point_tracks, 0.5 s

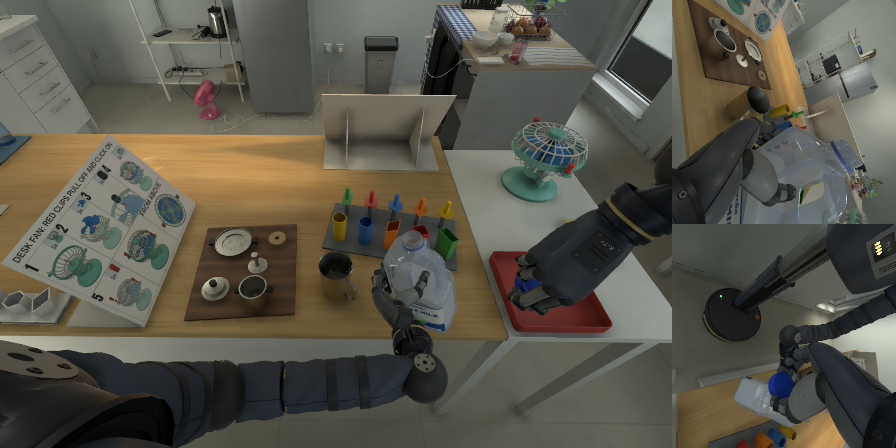R 282 86 470, -4 30 95, -71 66 -24, 33, tips 14 23 124, 23 70 126, 5 71 125, -10 43 56, -22 42 51. L 142 93 673, 50 -62 60, 80 6 -60, 60, tips 5 -9 124, 22 -83 126, 4 -85 126, -12 -88 122, -28 -88 108. Base. Head 22 48. Camera 1620, 0 -67 -74
0: (600.5, 268.5, 0.356)
1: (542.6, 270.1, 0.477)
2: (522.0, 296.2, 0.464)
3: (0.014, 0.023, 0.124)
4: (0.023, 0.070, 0.126)
5: (0.005, 0.071, 0.125)
6: (-0.010, 0.043, 0.056)
7: (-0.022, 0.042, 0.051)
10: (379.6, 314.6, 0.601)
11: (423.2, 271.6, 0.649)
12: (386.9, 265.8, 0.697)
13: (0.005, -0.009, 0.124)
14: (0.022, -0.083, 0.126)
15: (0.004, -0.085, 0.126)
16: (-0.012, -0.088, 0.122)
17: (-0.028, -0.088, 0.108)
base: (0.000, 0.000, 0.000)
head: (0.385, 0.837)

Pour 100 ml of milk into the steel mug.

0: (601.7, 269.4, 0.354)
1: (540.5, 274.5, 0.473)
2: (525.8, 293.0, 0.464)
3: (0.019, 0.062, 0.108)
4: (0.021, 0.048, 0.119)
5: (0.005, 0.051, 0.117)
6: (-0.010, 0.042, 0.056)
7: (-0.021, 0.041, 0.051)
10: (378.5, 308.4, 0.612)
11: (431.8, 277.1, 0.643)
12: (404.6, 261.0, 0.683)
13: (0.021, -0.061, 0.108)
14: (0.021, -0.053, 0.119)
15: (0.004, -0.064, 0.122)
16: (-0.012, -0.082, 0.122)
17: (-0.029, -0.081, 0.110)
base: (0.000, 0.000, -0.001)
